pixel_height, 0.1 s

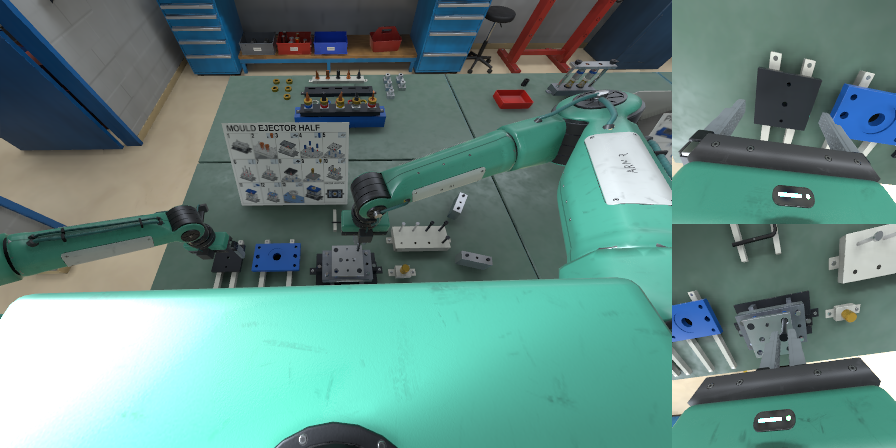R 68 572 265, -1 100 -1, 100 1 1, 12. L -366 690 265, 1 100 0, 100 -1 3, 110. Base. Head -2 61. Camera 751, 0 88 48, 100 0 0

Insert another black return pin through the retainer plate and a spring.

R359239174500500500488 L223254061 B500500500
